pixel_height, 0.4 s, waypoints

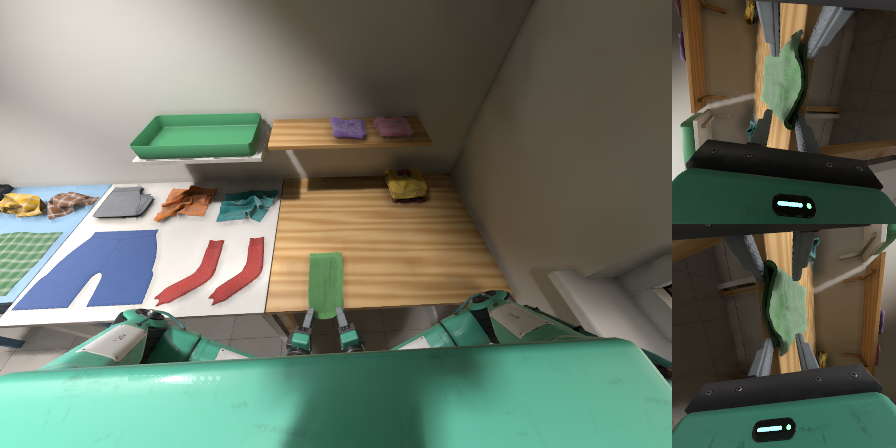R 13 770 224, -27 31 91, -9 -95 29, 34. L -83 769 222, 17 30 94, -5 95 -30, 34. Base. Head -3 52. Camera 792, 0 78 62, 100 0 0

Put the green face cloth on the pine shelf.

R338313020500500501492 L310314021500500500494 B500500500
